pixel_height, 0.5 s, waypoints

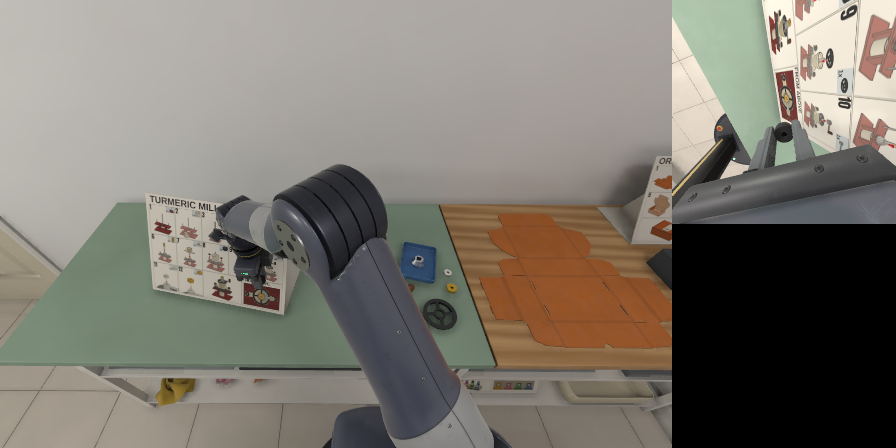R -193 627 419, 0 100 1, 4 -1 100, 24. Base. Camera 780, 0 71 70, 100 0 0

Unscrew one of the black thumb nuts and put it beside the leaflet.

R221314074500552501486 B500500500
